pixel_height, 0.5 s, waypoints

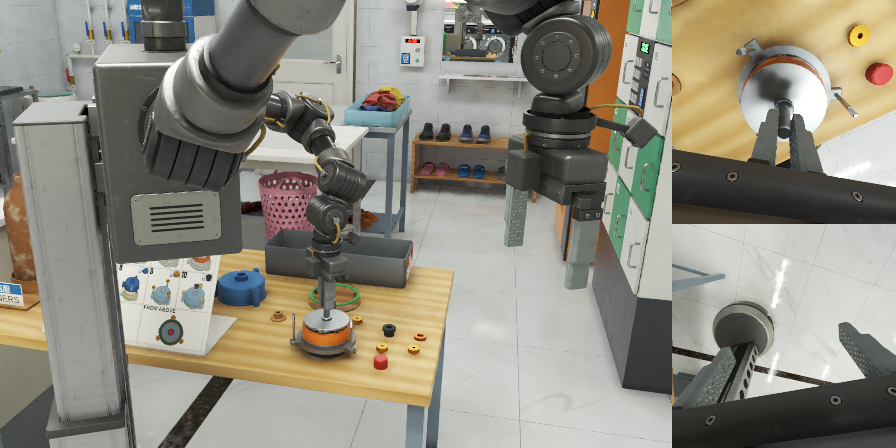R 223 259 649, 0 100 0, 26 0 -96, 110. L -17 651 1332, 0 100 0, 52 0 -85, 13. Base. Camera 765, 0 33 94, 100 -1 0

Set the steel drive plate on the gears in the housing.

R542254505 L326304106500500500487 B500500500
